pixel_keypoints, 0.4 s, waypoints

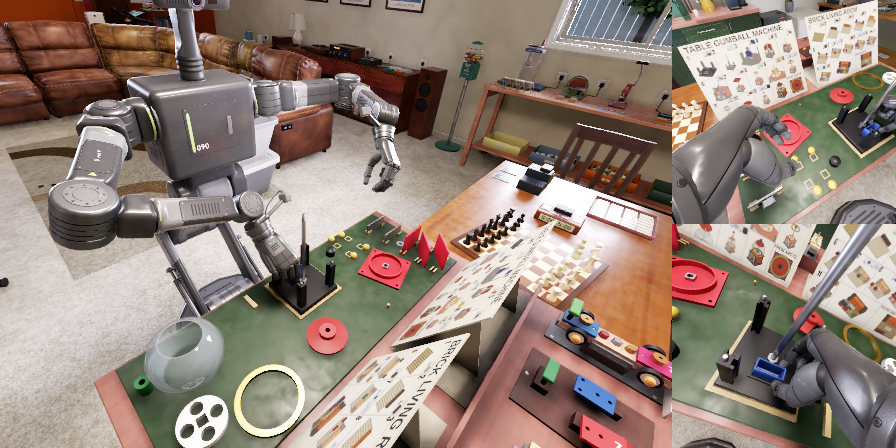R -121 135 849, 8 67 74, 68 50 -53, 11, tips 15 29 124, 15 64 126, 7 45 63, -10 42 56, -22 42 51. L 108 -120 942, -48 84 26, -60 -53 60, 30, tips 15 -25 124, 24 -69 125, 6 -69 125, -10 -41 65, -22 -39 59. Base. Camera 680, 7 -80 -59

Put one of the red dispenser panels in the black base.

R446528486450564490459576485t500497500i500503500m499500506r500499503l500499503 L569405497545456493562467499t500500500i500500500m500500500r500500499l500500499 B500500500
